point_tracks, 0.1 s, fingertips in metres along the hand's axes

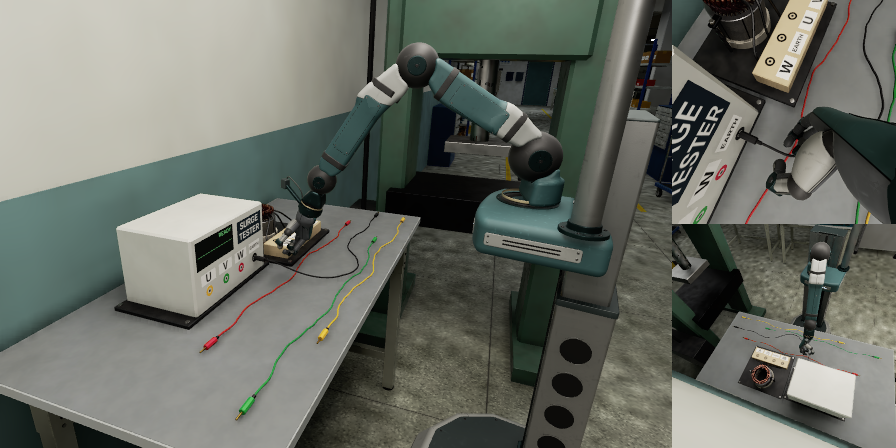R -153 79 1188, -64 74 -18, 24 42 87, 13, tips 17 28 106, 18 67 107, 6 44 74. Base. Camera 572, 2 -94 -34
0: (308.0, 219.2, 1.210)
1: (277.2, 249.5, 1.174)
2: (281.5, 253.8, 1.203)
3 thumb: (0.017, 0.028, 0.106)
4 index: (0.018, 0.067, 0.107)
5 middle: (0.006, 0.044, 0.074)
base: (0.000, 0.000, 0.000)

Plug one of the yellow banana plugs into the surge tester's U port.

0: (311.4, 222.0, 1.193)
1: (282.9, 254.5, 1.149)
2: (285.7, 258.2, 1.181)
3 thumb: (0.017, 0.027, 0.106)
4 index: (0.017, 0.068, 0.107)
